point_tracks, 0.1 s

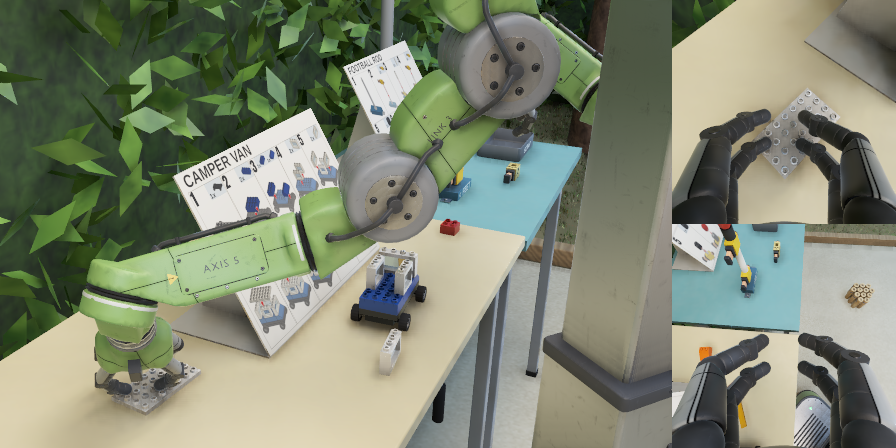R 307 -186 1343, 19 53 82, 94 14 -31, 32, tips 18 -24 147, 18 24 147, -18 24 147, -18 -24 146. L -266 204 1015, -14 51 85, 97 -8 21, 29, tips 18 23 147, 18 -23 147, -18 -22 146, -18 22 146. Base. Camera 629, 0 -92 -40
0: (503.7, 74.0, 1.244)
1: (489.7, 118.8, 1.351)
2: (518.5, 121.6, 1.335)
3: (0.018, -0.024, 0.147)
4: (0.018, 0.024, 0.147)
5: (-0.018, 0.024, 0.147)
6: (-0.018, -0.024, 0.146)
10: (132.9, 338.4, 0.914)
11: (159.4, 369.6, 1.020)
12: (122.6, 374.1, 1.010)
13: (0.018, 0.023, 0.147)
14: (0.018, -0.023, 0.147)
15: (-0.018, -0.022, 0.146)
16: (-0.018, 0.022, 0.146)
base: (0.000, 0.000, 0.000)

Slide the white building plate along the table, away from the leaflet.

0: (503.7, 74.0, 1.244)
1: (489.6, 118.8, 1.351)
2: (518.3, 121.7, 1.335)
5: (-0.018, 0.024, 0.146)
10: (139.8, 341.4, 0.910)
11: (166.1, 372.4, 1.017)
12: (129.1, 376.9, 1.007)
13: (0.018, 0.022, 0.146)
15: (-0.018, -0.023, 0.147)
16: (-0.018, 0.025, 0.147)
